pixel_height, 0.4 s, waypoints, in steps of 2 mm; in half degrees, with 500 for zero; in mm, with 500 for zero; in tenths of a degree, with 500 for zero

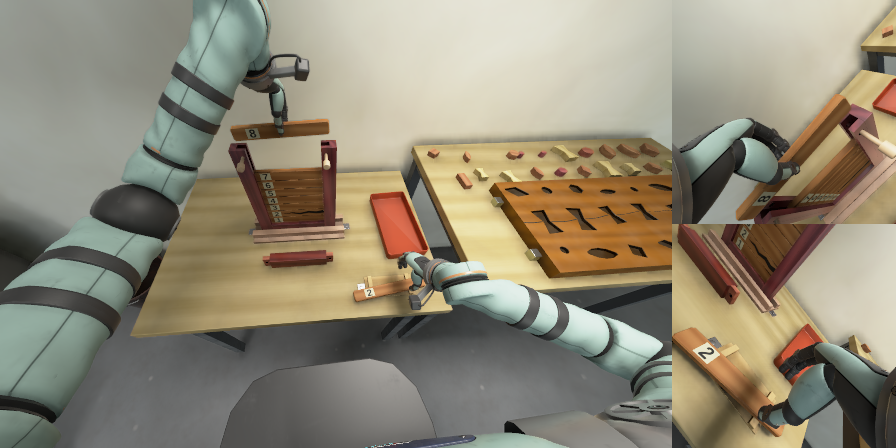R 193 545 241, 0 100 0, -22 0 98, 49, tips 13 8 104, 18 70 105, 4 70 106. L -113 257 443, 1 99 -11, 5 -11 -99, 7, tips 14 -33 104, 19 -53 104, 3 -52 104. Base. Camera 1344, 1 80 60, 100 -1 0

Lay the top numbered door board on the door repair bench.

R406275400500500500499t499500499i500500500m500500500 L211126547501501501493t500488496i499506498m500504498
